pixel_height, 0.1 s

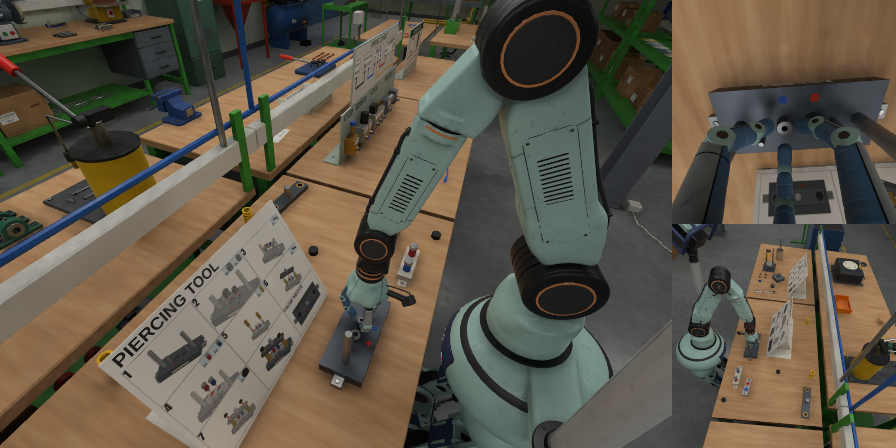R 86 647 415, -1 100 -2, -84 -2 -54, 29, tips 0 -21 146, 20 12 147, -19 12 146. Base. Camera 704, 2 66 75, 100 -4 0

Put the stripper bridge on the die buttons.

R364302106500501500499t500500500i499499500m500499500 B500500500
